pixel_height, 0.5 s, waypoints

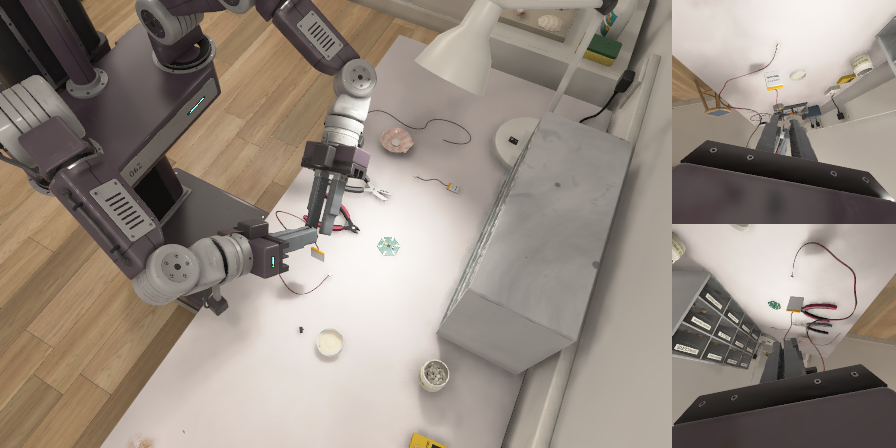R -45 685 361, 64 56 52, -77 43 48, 5. L -25 697 386, -23 48 -85, 79 -42 -45, 22. Camera 862, 1 87 49, 100 -1 0

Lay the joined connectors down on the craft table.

R306235176500500500495 L323210176500500500500
